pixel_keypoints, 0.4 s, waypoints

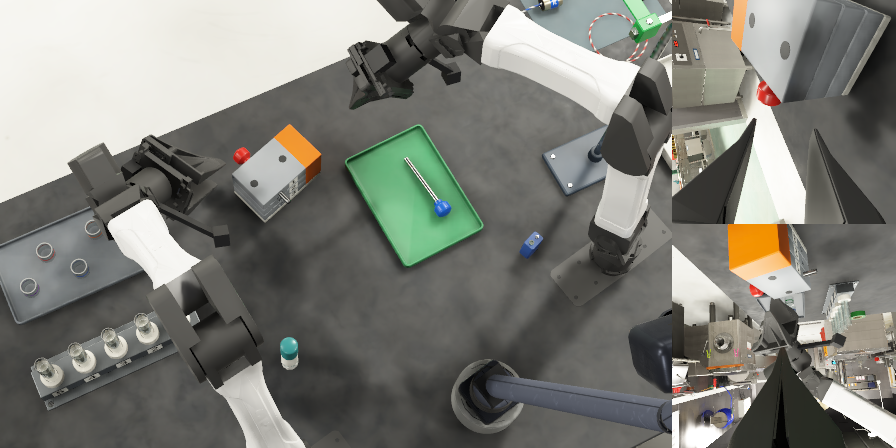R 29 -169 1582, -73 50 47, 45 86 -23, 0. L -181 -72 1664, 47 -46 75, -36 68 64, 42. Camera 1620, 3 -35 -94

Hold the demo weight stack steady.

R587250500521312504526330503 L333485501373455501385410502
